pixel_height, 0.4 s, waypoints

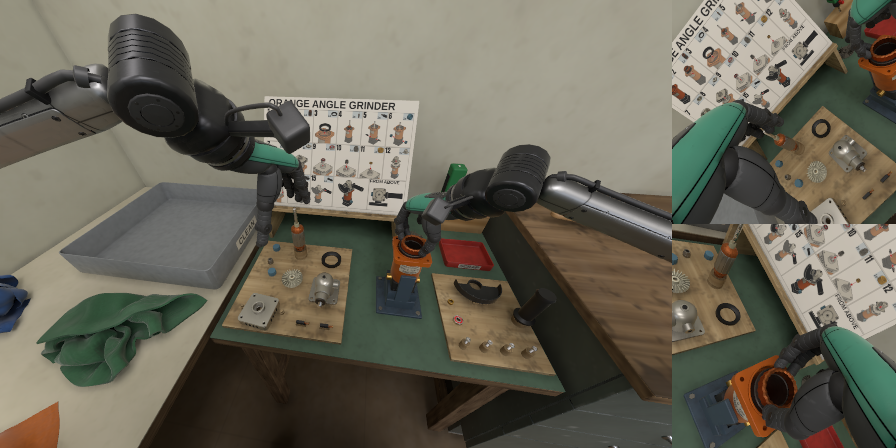R 158 325 333, 2 100 2, -45 -1 89, 40, tips 16 19 124, 24 73 125, 5 74 126, -10 43 56, -22 42 51. L -81 221 286, -2 100 0, -40 0 -92, 96, tips 15 12 123, 21 -106 124, 4 -106 125, -13 -107 122, -28 -104 102. Base. Head 0 31. Camera 517, 0 64 77, 100 0 0

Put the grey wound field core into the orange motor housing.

R412241190500500500485t500525494i499489498m501487496r500500500l501500500 L284215296500500498500 B500500500 E504501
